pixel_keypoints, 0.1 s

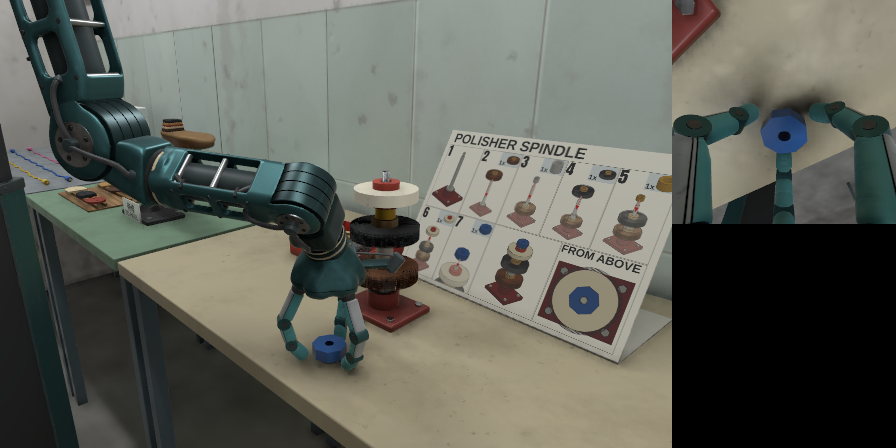R -9 171 678, 1 95 31, -36 29 -88, 59, tips 0 -38 153, 33 19 153, -33 19 152. Base. Camera 389, -1 -95 -31

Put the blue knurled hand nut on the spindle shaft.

R491562500502662497483703503t500502500i499499500m501500500 B500500500
